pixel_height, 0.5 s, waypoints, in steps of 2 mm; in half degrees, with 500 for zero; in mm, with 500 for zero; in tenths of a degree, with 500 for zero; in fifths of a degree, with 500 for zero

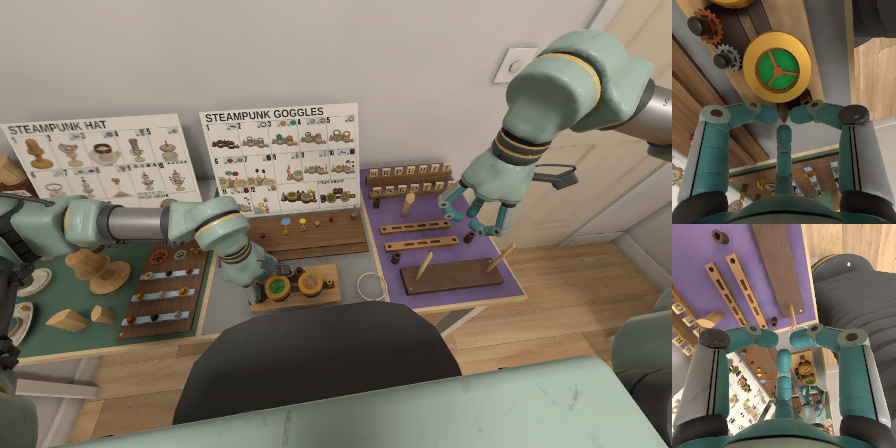R 242 353 281, 0 100 0, -64 0 -76, 16, tips 0 -16 132, 14 8 132, -14 8 133. L -189 546 242, 0 100 0, 26 0 -97, 15, tips 0 16 132, 13 -8 133, -14 -8 133. Base. Head -8 52. Camera 1387, 0 79 61, 100 0 0

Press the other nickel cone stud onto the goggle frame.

R466220517500500500499t500500500i500500500m500500500 L237247438500499500501t500500500i500500500m501501500 B500500500
